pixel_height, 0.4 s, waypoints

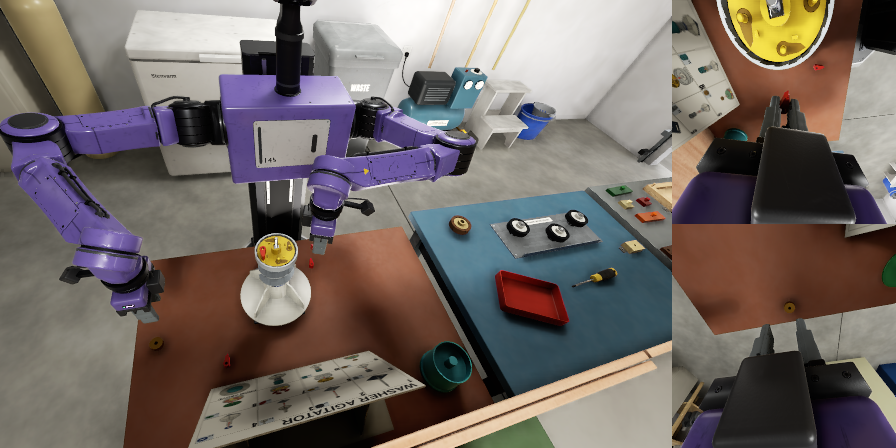R -295 647 279, 0 100 0, 27 0 -96, 34. L 46 583 429, 0 100 -1, 8 1 100, 14. Base. Camera 829, 11 75 65, 99 -15 0

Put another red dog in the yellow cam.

R150307181 L276218310501462500498 B500500500
